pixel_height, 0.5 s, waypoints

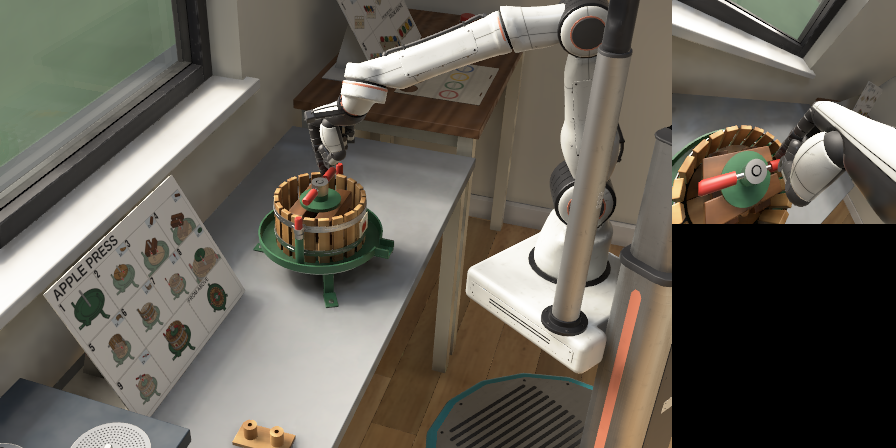R -23 936 1615, -1 100 1, -43 -1 90, 0, tips 30 63 114, 24 72 178, 9 62 105, -14 57 94, -31 55 85. Base. Camera 1148, 0 56 83, 100 0 0

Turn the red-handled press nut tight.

R326168212500500499500t500500500i500496499m500500500r500500500l500500500 B501500500
